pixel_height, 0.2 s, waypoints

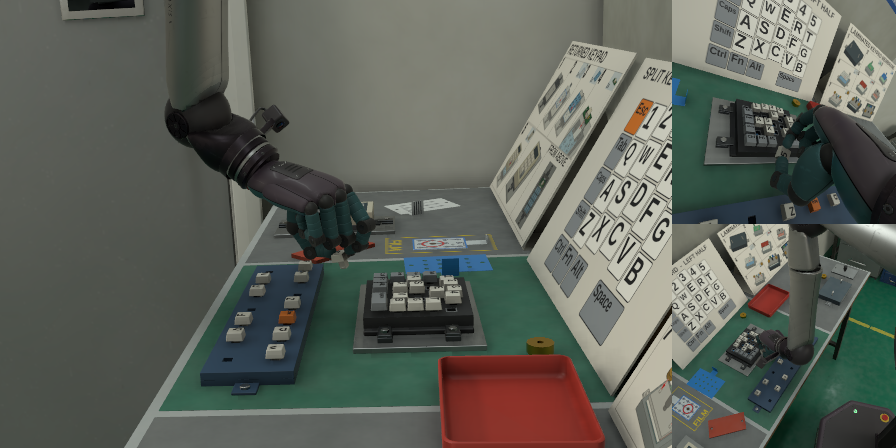R -8 278 943, 28 96 -2, 82 -24 -52, 5, tips 18 33 106, 19 60 108, 7 44 63, -10 41 57, -22 41 51. Base. Camera 341, -1 24 97, 100 5 0

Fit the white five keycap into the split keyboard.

R376264063511540492495t500503498i501495498m500501499r499501499l500501499 B500500500
